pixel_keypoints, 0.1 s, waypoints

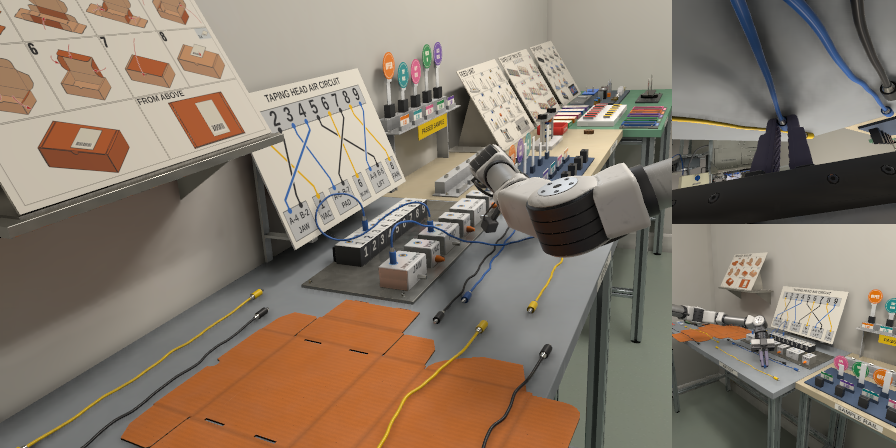R 443 6 1304, 69 51 52, -47 -23 85, 10. Base. Camera 458, -9 -95 -30

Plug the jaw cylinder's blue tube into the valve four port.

R674404493705466493698463487 B500500500
